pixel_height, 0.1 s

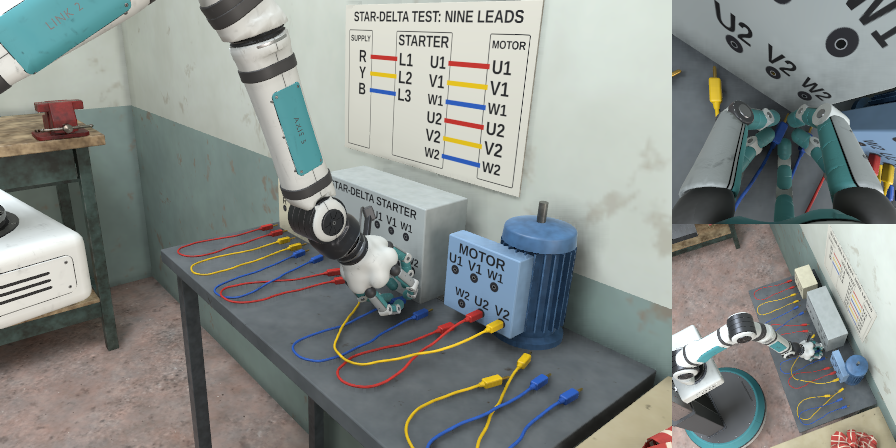R 113 461 888, 56 72 41, 39 21 -90, 25, tips 0 -22 145, 19 -6 144, 10 15 144, -12 18 144, -19 -7 145. Base. Camera 493, 0 35 94, 100 0 0

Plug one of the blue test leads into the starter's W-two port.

R391280057500501500475t500523485i470509478m482475477r518473477l530511476 B500500500
